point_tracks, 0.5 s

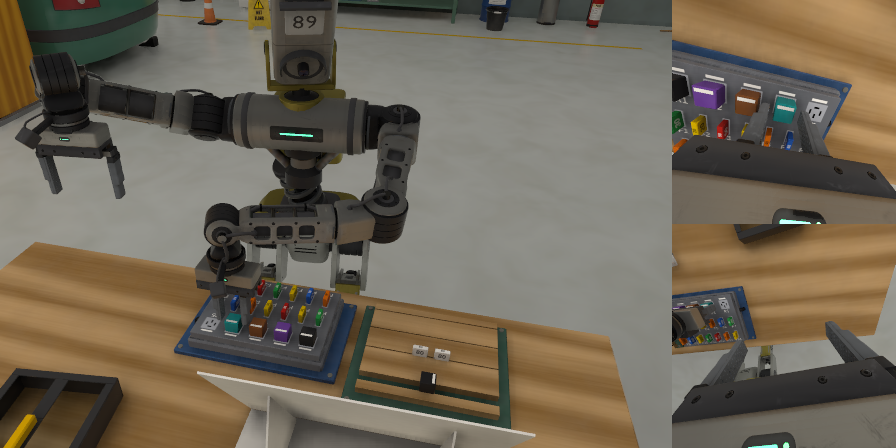R -448 -64 956, -1 84 55, -99 -8 9, 110. L -200 177 1033, -2 84 54, -97 -14 18, 41. Base. Camera 790, 1 -84 -55
0: (69.1, 125.0, 0.890)
1: (120.9, 189.9, 0.950)
2: (52.5, 184.9, 0.962)
10: (226.5, 264.7, 0.968)
11: (217.6, 311.2, 1.038)
12: (246.9, 316.5, 1.027)
base: (0.000, 0.000, 0.000)

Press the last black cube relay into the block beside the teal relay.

0: (69.0, 125.0, 0.890)
1: (120.9, 189.9, 0.950)
2: (52.5, 184.9, 0.962)
10: (250.3, 259.4, 0.941)
11: (235.3, 309.5, 1.006)
12: (274.7, 310.6, 1.005)
